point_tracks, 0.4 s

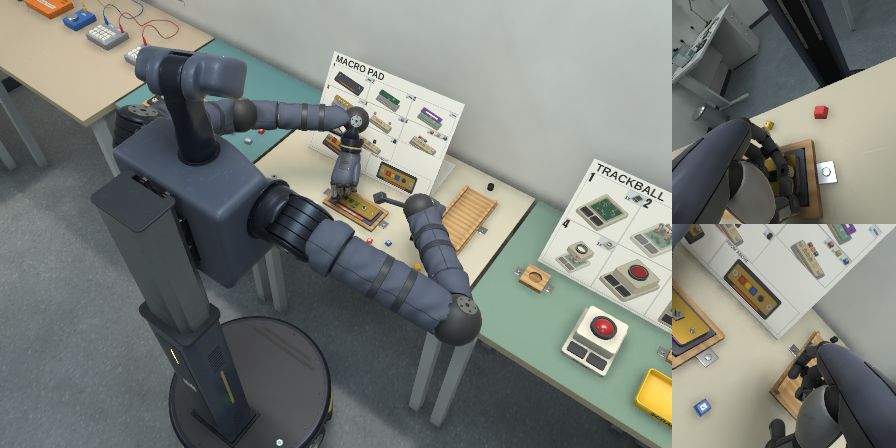R 216 9 1477, 0 62 78, 40 -72 57, 32, tips 15 14 108, 16 79 109, 6 43 74, -10 40 66, -21 39 59. L 12 -84 1617, 2 62 78, 29 -75 59, 4, tips 18 -33 107, 18 -59 108, 6 -45 62, -10 -43 56, -22 -41 51. Base. Camera 1236, -1 -62 -78
0: (422.8, 196.1, 1.383)
1: (414.3, 233.5, 1.462)
2: (420.6, 219.2, 1.492)
3: (0.015, 0.014, 0.108)
4: (0.016, 0.079, 0.109)
5: (0.006, 0.043, 0.074)
6: (-0.010, 0.040, 0.066)
7: (-0.021, 0.039, 0.059)
10: (338.8, 164.1, 1.523)
11: (340.5, 190.5, 1.625)
12: (338.1, 196.6, 1.610)
13: (0.018, -0.033, 0.107)
14: (0.018, -0.059, 0.108)
15: (0.006, -0.045, 0.062)
16: (-0.010, -0.043, 0.056)
17: (-0.022, -0.041, 0.051)
base: (0.000, 0.000, 0.000)

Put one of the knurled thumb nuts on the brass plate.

0: (422.8, 195.9, 1.383)
1: (414.2, 233.3, 1.463)
2: (420.5, 219.0, 1.492)
3: (0.015, 0.015, 0.108)
10: (338.8, 164.2, 1.524)
11: (340.2, 191.1, 1.624)
12: (337.5, 196.0, 1.613)
13: (0.018, -0.038, 0.104)
14: (0.020, -0.051, 0.104)
16: (-0.010, -0.043, 0.055)
17: (-0.021, -0.041, 0.051)
